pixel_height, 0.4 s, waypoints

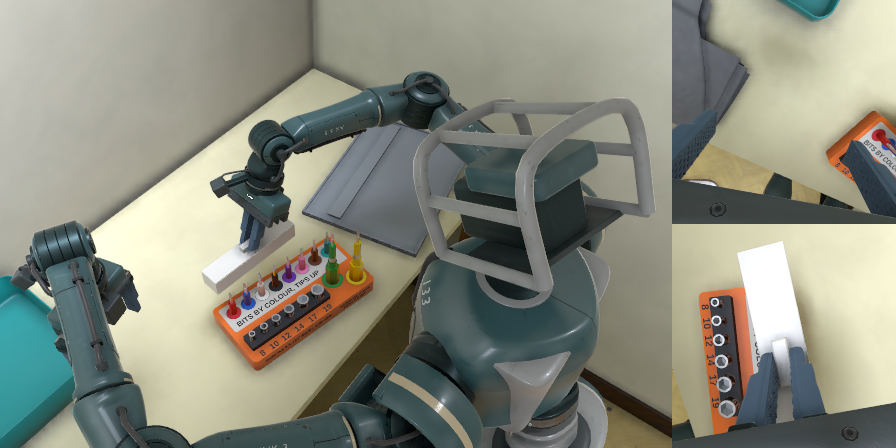R -155 879 721, -24 94 -25, -73 -1 69, 12. L -337 809 477, 0 100 0, 37 0 93, 110. Base. Camera 1060, 0 76 66, 100 -1 0

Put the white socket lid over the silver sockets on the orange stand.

R281274164500507500488 L109335251 B500500500
